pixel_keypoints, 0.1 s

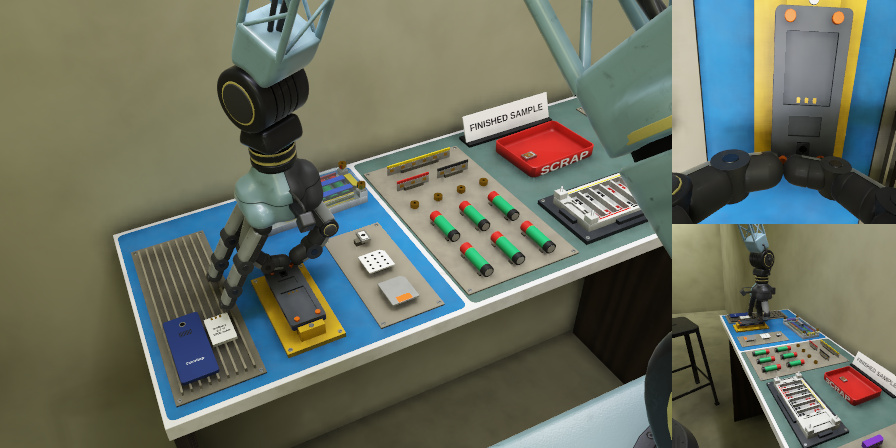R -67 56 953, 7 78 63, -91 30 -27, 0, tips 0 -13 159, 30 103 173, 0 10 161, -30 105 172. Base. Camera 670, -7 -78 -62

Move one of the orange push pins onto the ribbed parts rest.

R443453497460548498445556497t500511493i500500500m500483489r500499501 B500500500
